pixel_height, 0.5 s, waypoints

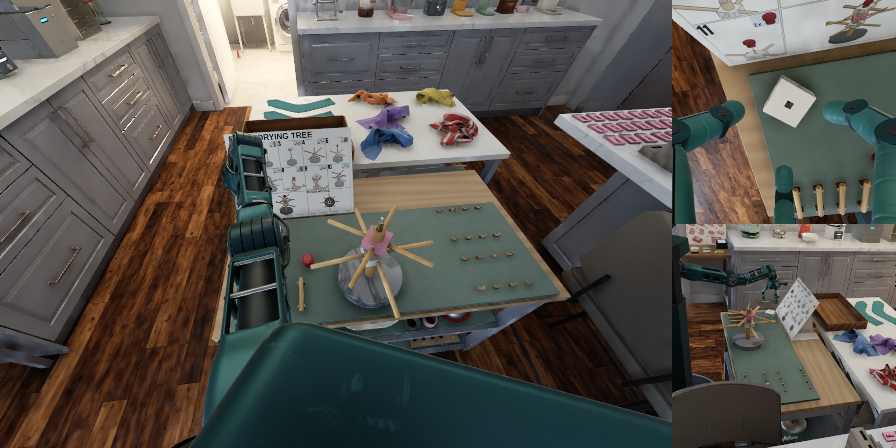R -268 556 542, 0 100 0, 84 0 -54, 79, tips 0 -48 153, 41 24 152, -41 24 152. Base. Head -75 50. Camera 690, 0 77 64, 100 0 0

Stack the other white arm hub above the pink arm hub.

R254218072500500500501t500499500i500500500m500500500 B500500500
